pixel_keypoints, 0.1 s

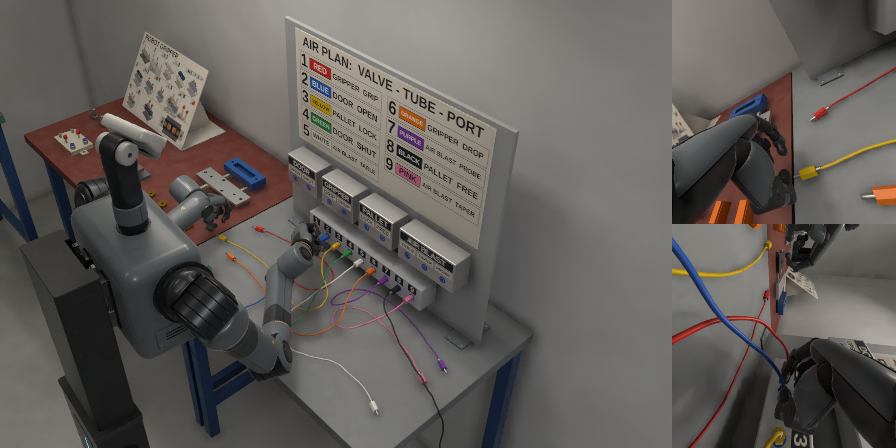R -48 49 2147, 63 5 77, -56 -66 50, 0, tips 17 36 108, 25 56 109, 6 44 75, -13 40 67. L -357 3 2261, 1 78 63, -42 58 -70, 9, tips 17 -28 107, 26 -64 109, 6 -44 75, -13 -40 67. Base. Camera 1485, 0 -77 -63

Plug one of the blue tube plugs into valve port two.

R456520502t500500500i500500500m500500500r500501500 Lt500500500i500500500m500500500r500500500 B500500500
